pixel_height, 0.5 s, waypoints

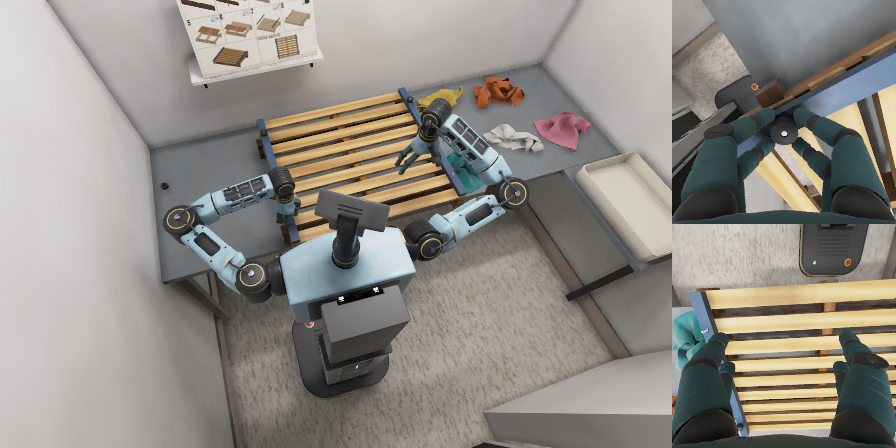R 292 930 732, 0 100 0, -96 0 -26, 112, tips 19 -66 131, 19 66 131, -19 66 131, -19 -66 131. L -148 1090 612, 0 100 0, 21 0 98, 18, tips 19 18 131, 19 -17 131, -19 -18 131, -19 17 131. Base. Camera 1245, 2 88 47, 100 -2 0

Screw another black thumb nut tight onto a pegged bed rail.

R417162315500500500500i500500500 L288216155500357500499t500500500i500500500m500501500r500500500 B500500500
